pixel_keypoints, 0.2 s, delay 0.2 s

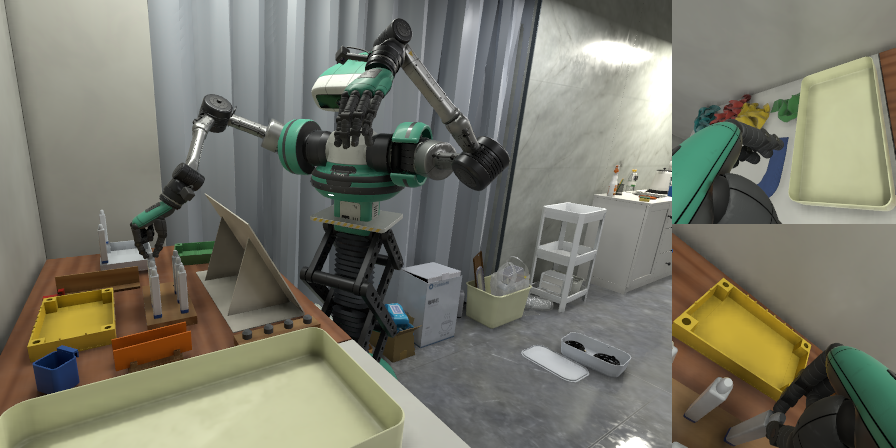R -483 76 954, -5 97 25, -87 8 -49, 0, tips 15 36 124, 16 58 126, 7 45 63, -10 42 57, -22 41 51. L 38 -157 689, -5 97 25, 49 -19 85, 96, tips 15 12 123, 21 -106 124, 4 -106 125, -13 -107 122, -28 -104 102. Base. Camera 479, 4 -97 -25

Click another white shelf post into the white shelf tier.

R306435499313503498305504501t502514495i502486495m500500500r500500500l500500500 L523273500 B500500500
